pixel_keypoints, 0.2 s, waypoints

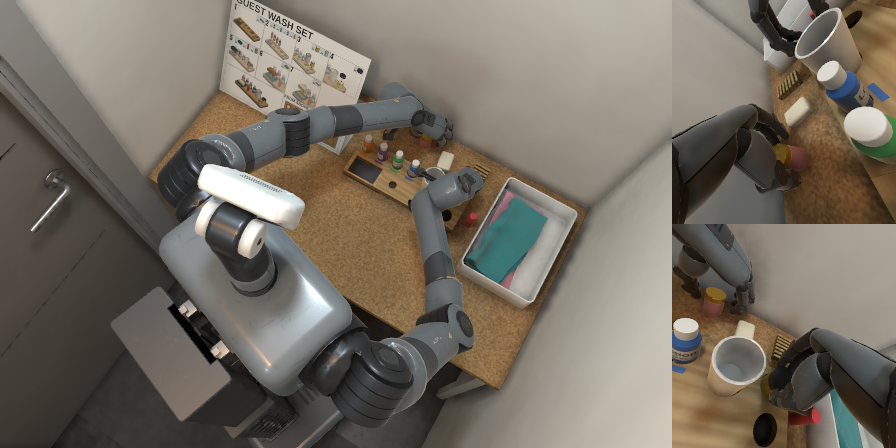R 321 -85 1469, 0 35 94, 73 -64 24, 34, tips 17 21 123, 26 70 125, 6 73 124, -14 65 121. L 259 -242 1563, 7 12 99, -96 -28 10, 50, tips 17 -14 124, 27 -80 125, 6 -80 124, -16 -80 121. Base. Camera 1408, 0 -36 -93

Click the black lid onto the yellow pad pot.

R630421501612462499627440501t500499500i500501500m500501500r500502500 L595352500580367500600374501t500493500i500507500m500507500r500507500
